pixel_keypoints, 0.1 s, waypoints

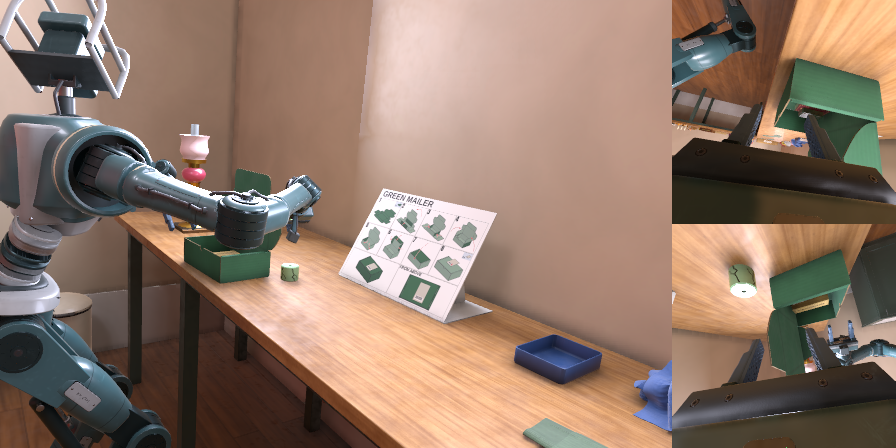R -156 9 1344, -41 40 82, -89 4 -46, 60. L -465 5 1532, 40 83 -39, 76 -6 65, 60. Base. Camera 1226, 8 -98 -19

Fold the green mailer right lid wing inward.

R478485517475502520448502522 L339471487362519487337522487 B500500499
